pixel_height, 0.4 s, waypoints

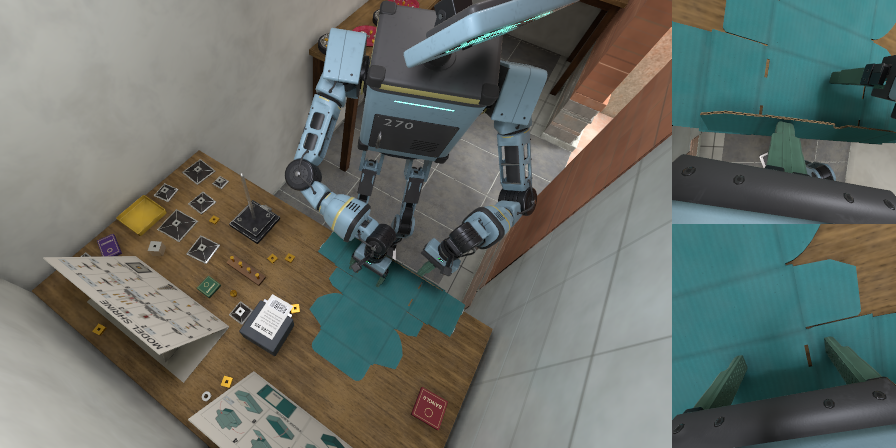R 163 1100 443, -10 98 -14, -82 0 57, 98. L 344 1049 436, -38 91 -14, -77 -23 60, 0. Base. Camera 1116, 5 86 50, 100 -6 0

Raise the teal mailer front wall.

R364274005502499502501 L417278046500499500500 B500500500
